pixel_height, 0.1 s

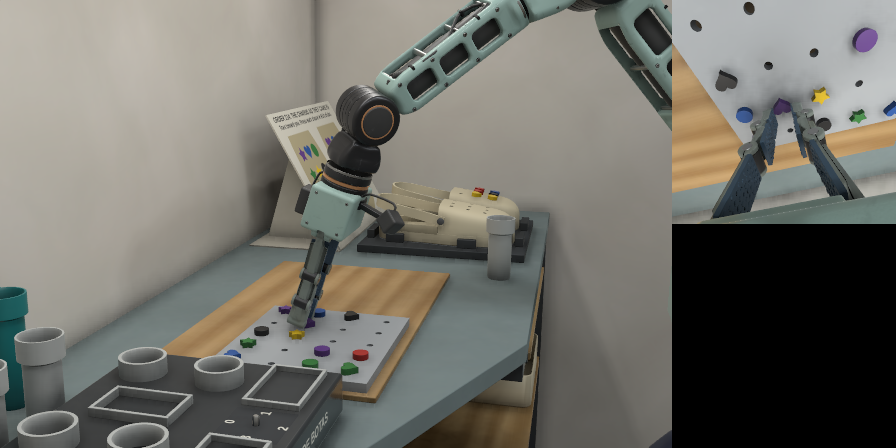R -45 355 1082, -30 95 9, -29 0 -96, 21. Base. Camera 401, 0 21 98, 100 0 0

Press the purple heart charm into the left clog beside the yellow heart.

R303298059500500500488
